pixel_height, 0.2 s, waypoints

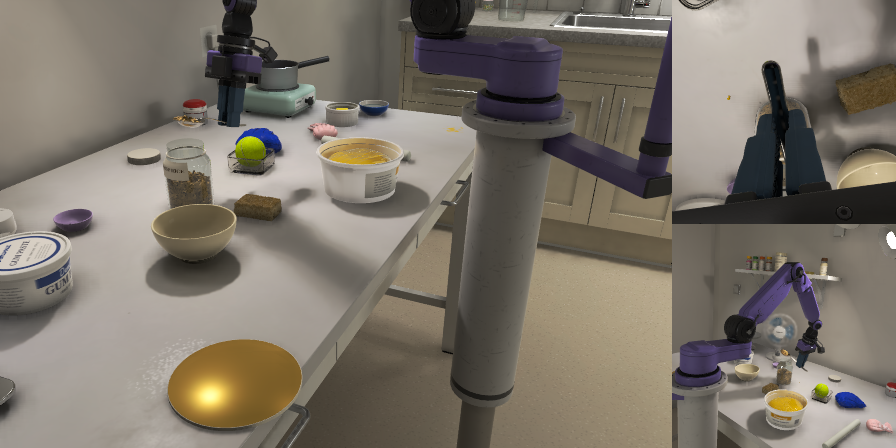R -203 320 1124, -13 97 -22, 87 0 -49, 10. Camera 462, 0 43 90, 100 0 0

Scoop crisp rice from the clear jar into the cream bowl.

R228120150502493499490
